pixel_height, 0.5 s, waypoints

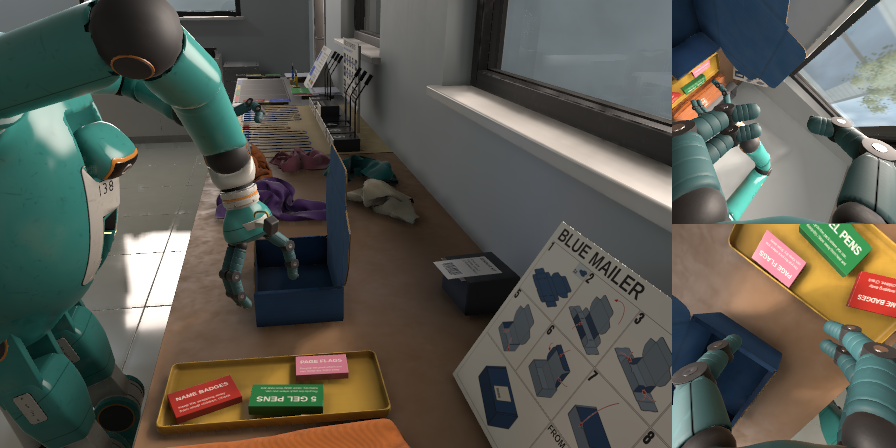R -119 451 827, 23 97 -8, -71 10 -70, 90, tips 0 -57 146, 12 51 147, -12 49 146. L -178 270 1180, 77 8 -63, 45 -77 46, 46, tips 0 32 130, 12 -31 131, -12 -31 131. Base. Camera 576, 0 38 93, 100 0 0

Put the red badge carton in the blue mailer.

R241308114518583521484t500509500i500489500m500490500 L253132306500500500499t500500500i500500500m500500500
